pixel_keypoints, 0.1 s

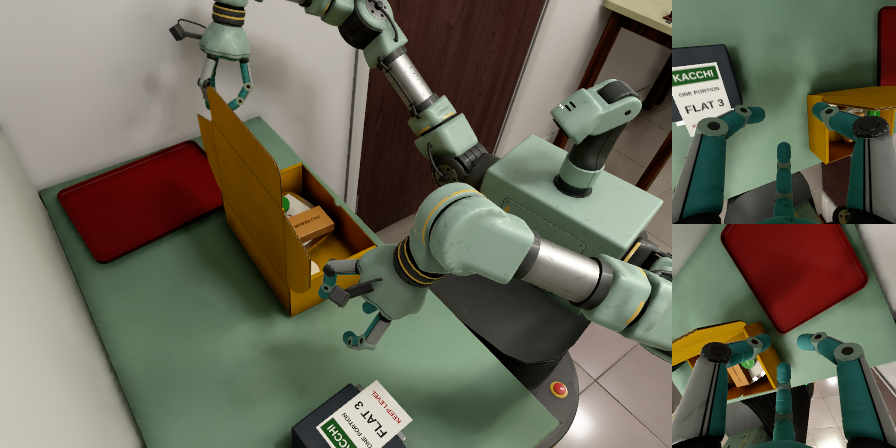R -236 -248 997, -22 86 45, 39 -35 85, 35, tips 0 -26 147, 22 13 146, -22 13 146. L 22 122 682, -45 50 74, -76 -65 -2, 58, tips 0 45 147, 29 -17 147, -29 -17 147. Base. Camera 768, 4 -69 -73

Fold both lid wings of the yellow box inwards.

R372220489357316474366310485t500500500i501500500m500500500 L548578516481603507513646516t500488500i495503500m505503500 B500500500
